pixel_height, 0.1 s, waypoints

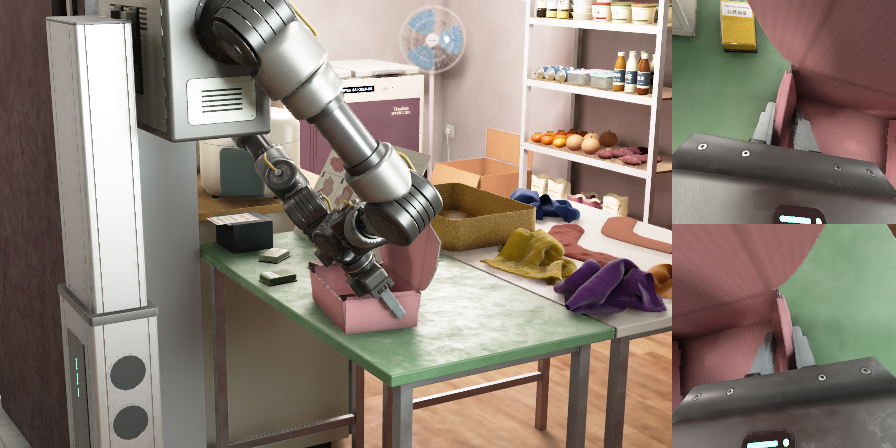R 117 668 1955, 56 80 21, 31 3 -95, 23. L 53 668 2157, 57 80 16, 31 -3 -95, 24. Base. Camera 707, 0 24 97, 100 0 0

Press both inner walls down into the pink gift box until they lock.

R396319018496498502490 L359287017502500503490 B500500500
